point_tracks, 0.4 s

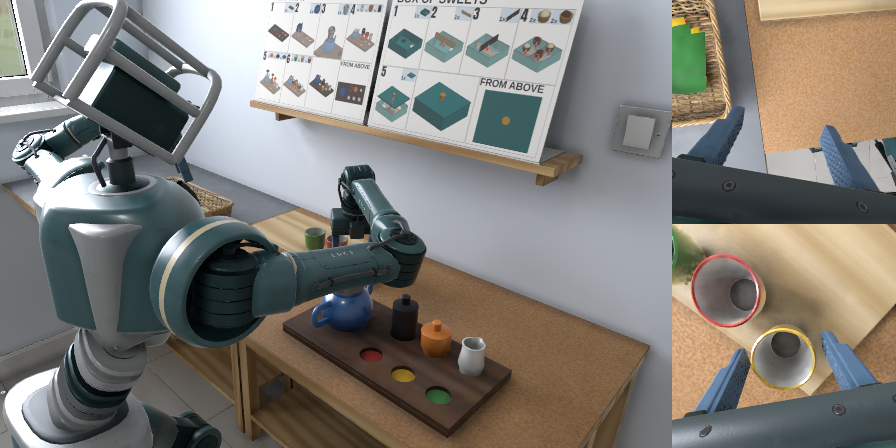R 41 72 1273, -3 81 58, 100 -3 10, 72. L -381 -130 1312, 23 84 49, 45 35 -82, 77. Base. Camera 631, 1 -92 -40
0: (354.8, 211.7, 1.203)
1: (333.0, 253.1, 1.268)
2: (370.8, 251.9, 1.277)
10: (164.2, 126.3, 1.253)
11: (187.0, 176.6, 1.272)
12: (178.7, 166.0, 1.352)
base: (0.000, 0.000, 0.000)

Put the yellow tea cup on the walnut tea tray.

0: (354.5, 213.8, 1.205)
1: (332.8, 255.0, 1.270)
2: (370.5, 253.8, 1.279)
